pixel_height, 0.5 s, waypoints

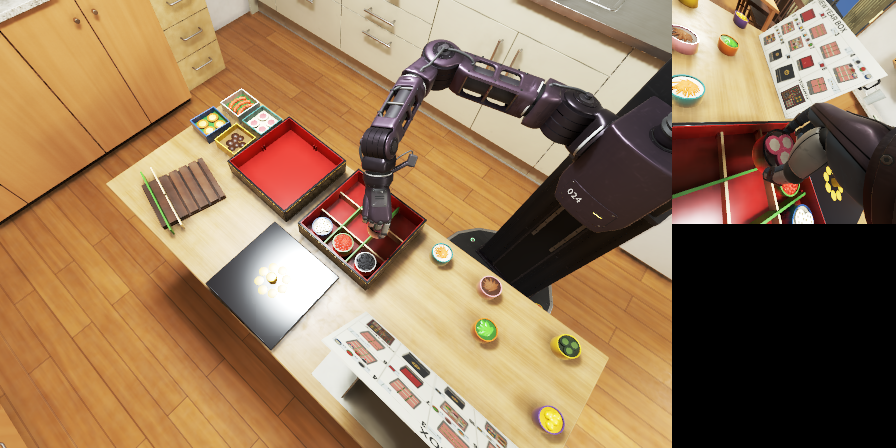R 116 753 392, 0 100 0, 3 0 -100, 33, tips 12 7 104, 13 68 105, 5 38 53, -9 35 47, -18 35 43. Base. Camera 879, 1 89 46, 100 -2 0

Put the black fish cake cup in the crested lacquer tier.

R363212104500500500485t501513499i501487498m500499502r501499501l500500500 B500501500
